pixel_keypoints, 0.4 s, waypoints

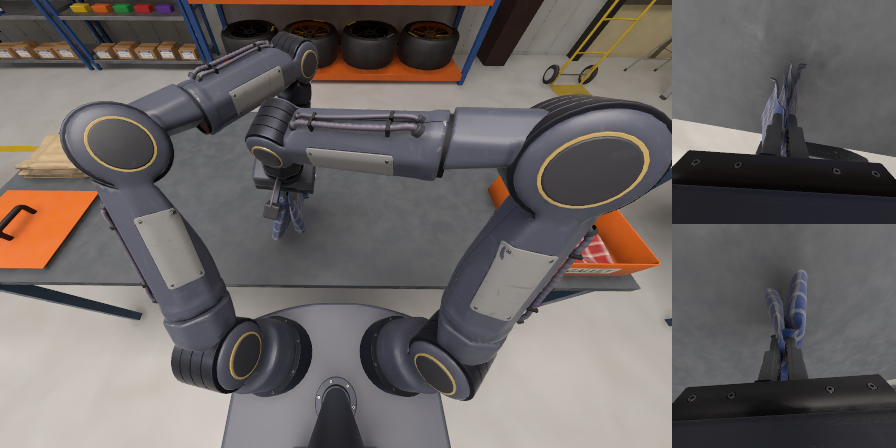R -109 -69 523, -13 24 96, -99 -8 -11, 7. L -108 -156 577, -14 67 73, 99 8 11, 5. Base. Head 0 58. Camera 1451, 0 -53 -85

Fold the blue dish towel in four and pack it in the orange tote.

R448418500457455499449453501 L457337500464409501452406500 B490432499 E500500
